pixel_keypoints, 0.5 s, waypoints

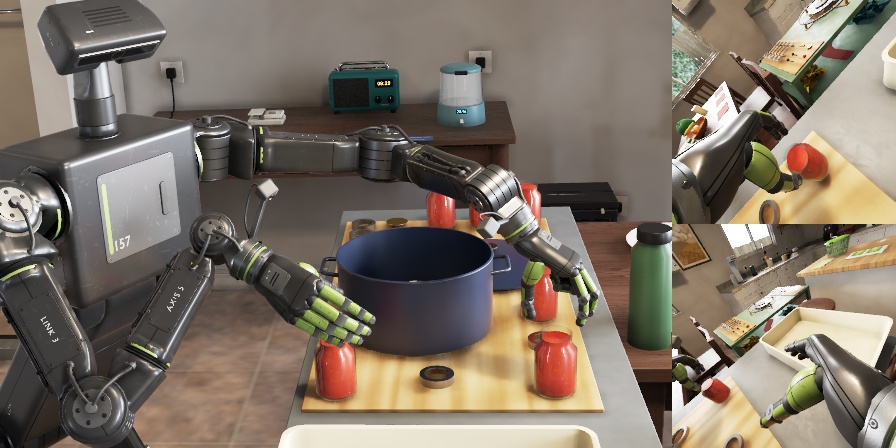R 21 120 1500, 80 41 44, 35 29 -89, 96, tips 15 -12 123, 21 106 124, 4 106 125, -13 107 122, -28 104 102. L 348 142 1638, 7 94 32, -93 -6 37, 64, tips 15 -7 124, 23 -86 126, 6 -87 125, -10 -40 66, -22 -39 60. Base. Camera 1634, -5 -94 -33

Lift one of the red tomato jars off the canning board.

R446573500t500500500i500500500r500500500 L717557509690658509745666509t500500500i500499500m500500500r500500501l500500500
